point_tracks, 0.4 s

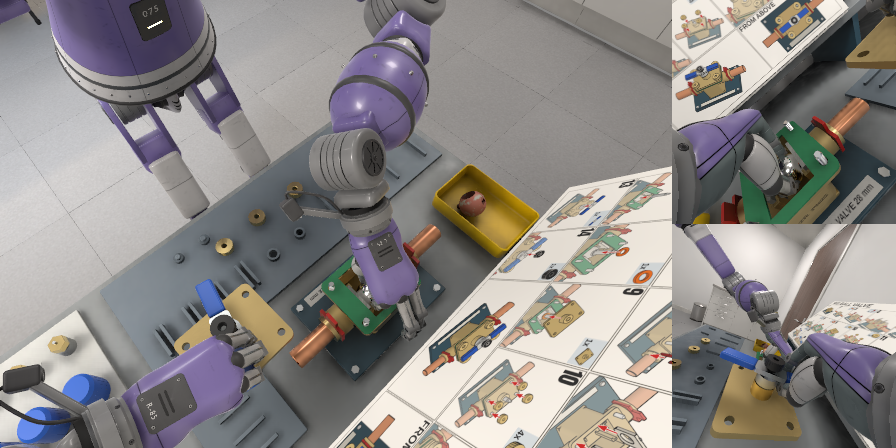R -100 145 449, 31 11 94, 81 -56 -20, 0, tips 16 45 121, 24 52 124, 5 41 119, -11 43 56. L 59 111 576, 4 52 85, -49 -74 47, 45, tips 14 -17 125, 18 -49 125, 4 -106 125, -12 -107 122. Base. Camera 605, -2 -48 -88
0: (171.5, 380.0, 0.336)
1: (239.3, 355.9, 0.451)
2: (252.7, 347.2, 0.447)
3: (0.016, 0.045, 0.121)
4: (0.024, 0.052, 0.124)
5: (0.005, 0.041, 0.119)
6: (-0.011, 0.043, 0.056)
10: (381.0, 264.0, 0.474)
11: (364.3, 281.6, 0.591)
12: (388.4, 319.0, 0.561)
13: (0.014, -0.017, 0.125)
14: (0.018, -0.049, 0.125)
15: (0.004, -0.106, 0.125)
16: (-0.012, -0.107, 0.122)
base: (0.000, 0.000, 0.000)

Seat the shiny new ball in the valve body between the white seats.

0: (169.9, 379.9, 0.333)
1: (238.0, 355.3, 0.448)
2: (251.6, 346.6, 0.444)
3: (0.017, 0.072, 0.107)
4: (0.017, 0.030, 0.112)
5: (0.004, 0.034, 0.113)
6: (-0.011, 0.044, 0.056)
10: (380.6, 263.0, 0.472)
11: (366.7, 285.1, 0.586)
12: (385.3, 314.0, 0.563)
13: (0.015, -0.023, 0.124)
14: (0.018, -0.046, 0.124)
